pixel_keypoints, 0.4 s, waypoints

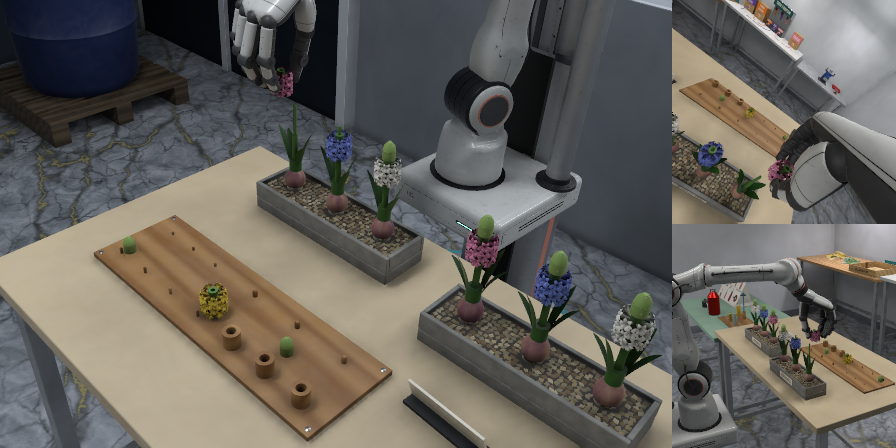R -92 -255 1206, -3 81 58, -70 40 -59, 31, tips 20 41 177, 29 92 179, 5 93 178, -18 88 173, -39 91 155. Base. Camera 764, 3 -81 -58

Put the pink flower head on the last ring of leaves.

R459188500467286496452295503t501509498i500494499m500497499l500500500 B500500500
